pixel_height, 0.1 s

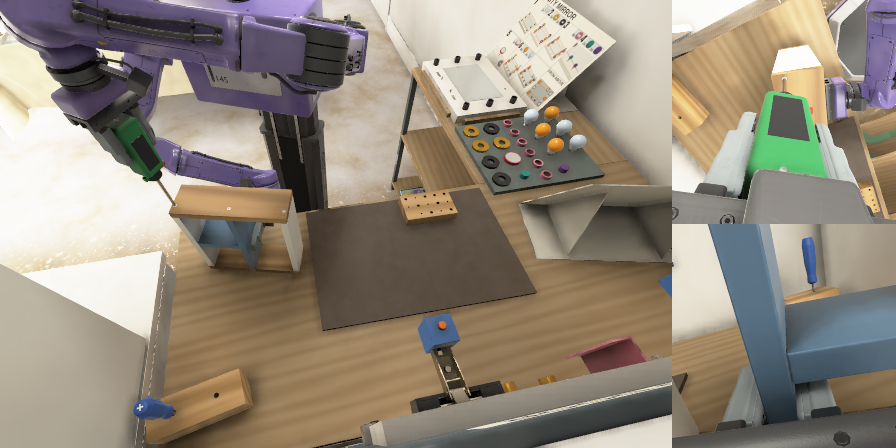R -235 698 412, -8 -1 -100, -100 0 8, 20. L -352 374 416, -1 100 -1, 41 1 91, 46. Base. Camera 799, -1 83 56, 100 2 0

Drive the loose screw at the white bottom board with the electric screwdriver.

R247244101500499500480 L137152413501502499490 B500500500
